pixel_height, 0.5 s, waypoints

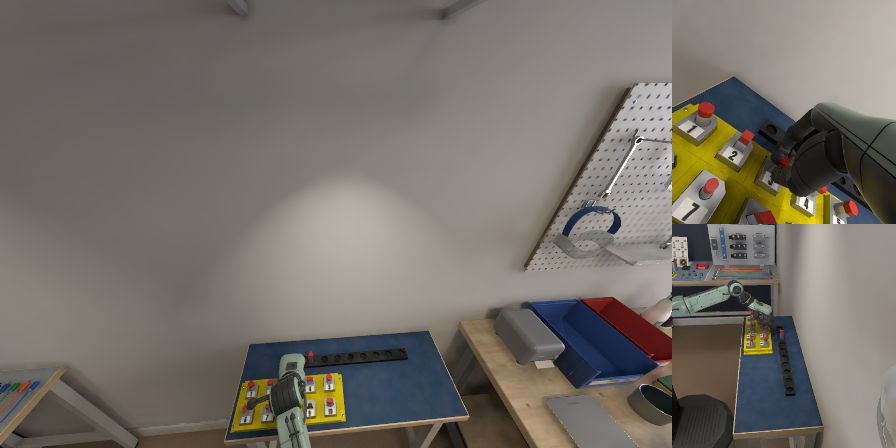R -160 881 382, -3 100 4, -9 -4 99, 3, tips 20 44 148, 31 65 150, 8 66 149, -14 51 67. Base. Head -5 31. Camera 921, 0 52 85, 100 0 0

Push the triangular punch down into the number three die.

R289379052500500500510t500495500i500506500m500506500r500500500 B500500500
